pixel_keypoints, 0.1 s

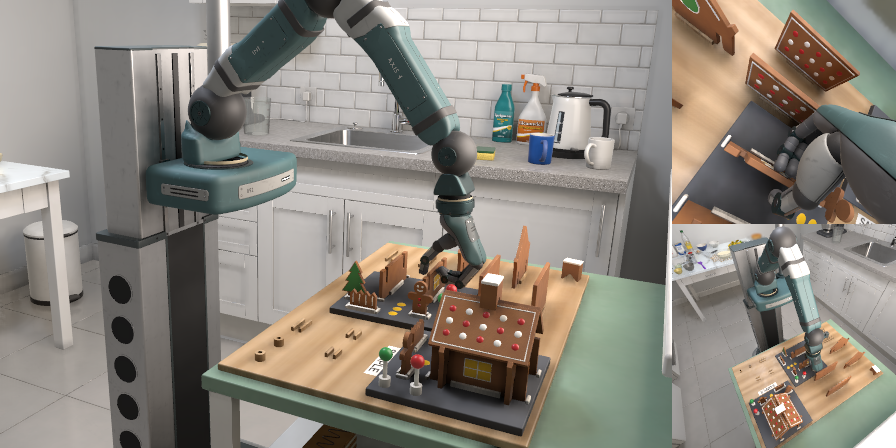R 192 102 1228, -46 73 51, 70 65 -29, 8, tips 2 11 121, 20 34 105, 6 35 100. Base. Camera 489, 2 -96 -28

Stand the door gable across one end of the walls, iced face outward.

R643505498599566498613586497t496492501i500500500m500500500 B500500500
